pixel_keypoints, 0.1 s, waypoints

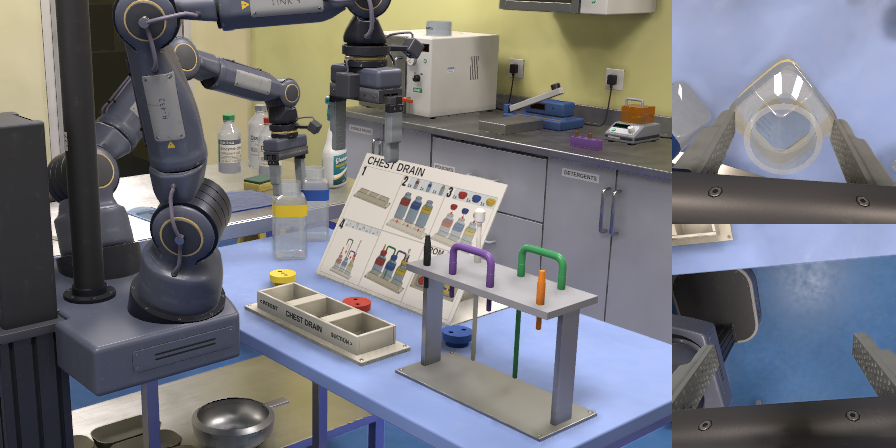R 42 -113 1430, -1 97 26, 63 21 -75, 110. L -112 -87 2284, 7 98 21, -59 21 -78, 78. Base. Camera 1534, 1 -97 -26

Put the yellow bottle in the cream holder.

R529264500 L448369500443448505462440496 B500500500
